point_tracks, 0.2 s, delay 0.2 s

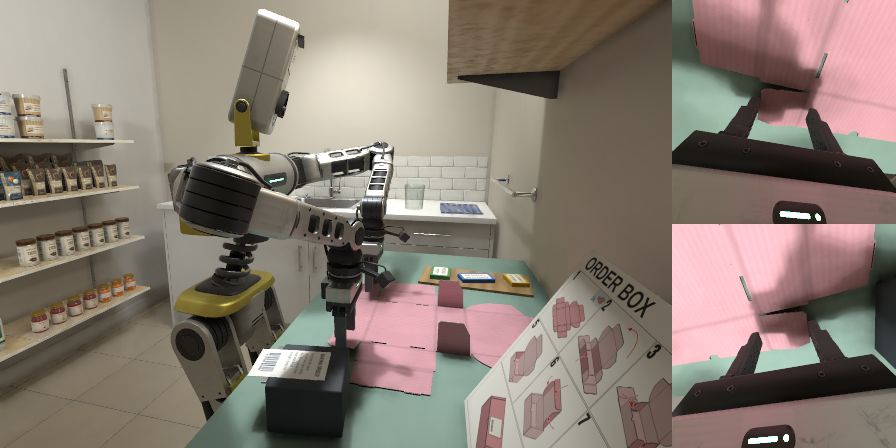R 20 220 768, 2 97 25, -26 25 -93, 66. L 97 163 1045, -1 99 15, -26 15 -96, 66. Base. Camera 405, 0 -98 -20
0: (344.1, 276.7, 0.738)
1: (349.6, 321.9, 0.808)
2: (339.4, 343.9, 0.728)
10: (371.5, 239.4, 1.027)
11: (367.6, 287.2, 1.004)
12: (372.9, 278.0, 1.086)
base: (0.000, 0.000, 0.000)

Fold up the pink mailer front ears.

0: (347.1, 253.9, 0.749)
1: (351.9, 299.7, 0.818)
2: (344.4, 316.6, 0.755)
10: (370.5, 226.6, 1.000)
11: (366.5, 274.4, 0.978)
12: (371.0, 269.2, 1.043)
